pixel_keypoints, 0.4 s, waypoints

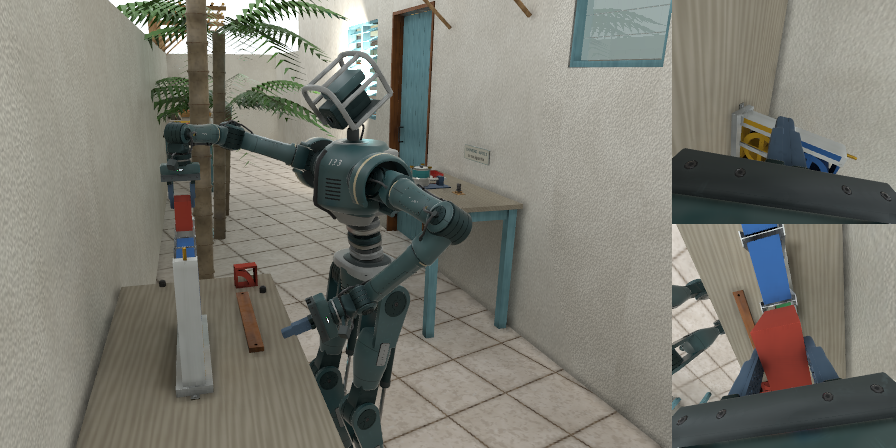R -459 -61 1632, -1 96 28, -96 7 -26, 48. L -124 272 1368, -92 38 -10, -33 -89 -32, 0. Base. Camera 865, 0 -96 -27

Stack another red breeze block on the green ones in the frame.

R347467521360523519340525522 L494632500
